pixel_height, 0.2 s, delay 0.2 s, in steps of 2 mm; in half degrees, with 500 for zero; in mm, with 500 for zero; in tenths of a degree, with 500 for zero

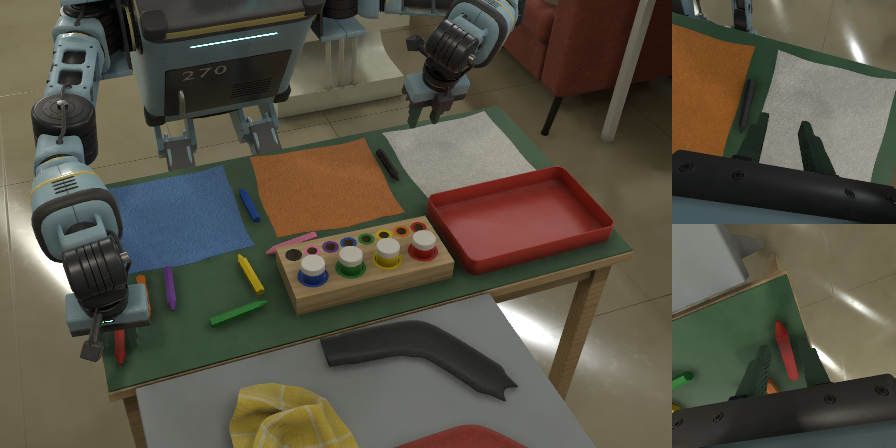R -323 944 782, -6 98 21, -98 -1 -22, 34. L 182 861 1277, -13 94 32, 94 1 35, 37. Base. Camera 1731, 1 67 75, 100 -1 0

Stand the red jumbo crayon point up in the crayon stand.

R119343390500499500500 L423118435 B500500500
